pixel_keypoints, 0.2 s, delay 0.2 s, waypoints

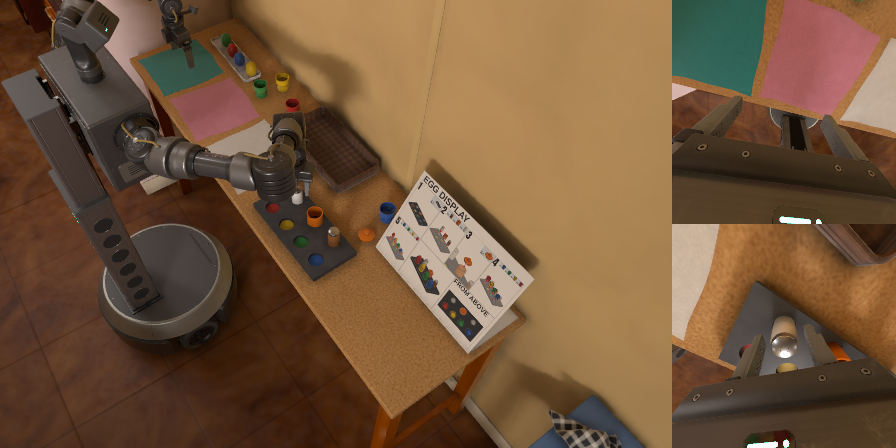R -123 -106 1813, 0 57 82, 99 11 -7, 54. L -524 -576 1964, -1 57 82, 60 66 -45, 110. Camera 1486, 1 -58 -82

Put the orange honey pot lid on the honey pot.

R459401483450438484473441484 L339202500356262500338233500
